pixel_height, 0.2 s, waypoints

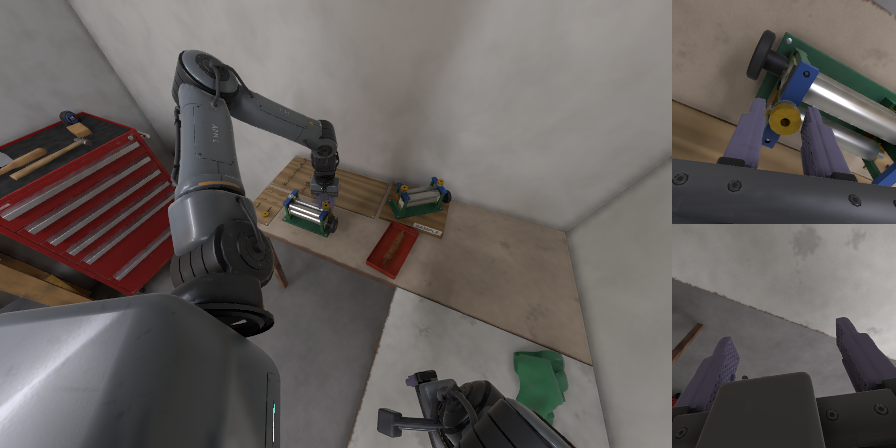R 154 511 -28, 0 100 0, 15 0 -99, 94. L -37 629 578, 1 100 0, -99 1 14, 35. Base. Head 82 52. Camera 754, 0 79 61, 100 0 0

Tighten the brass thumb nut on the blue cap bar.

R424417243 L325204125500495500465 B500500500 E499500
